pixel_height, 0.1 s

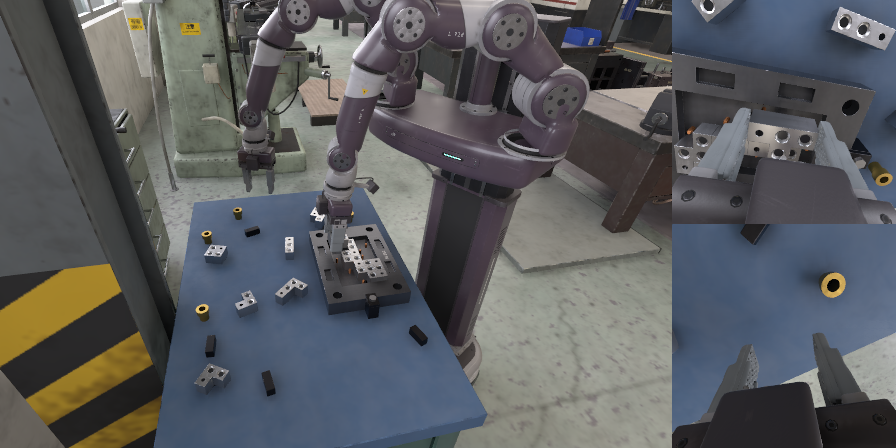R -216 562 979, -1 100 0, -99 0 12, 56. L 2 564 743, -8 100 0, -22 -2 98, 65. Base. Camera 649, 1 58 82, 100 -2 0

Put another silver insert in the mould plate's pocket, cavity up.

R259187087 L332237083500501500490 B500500500
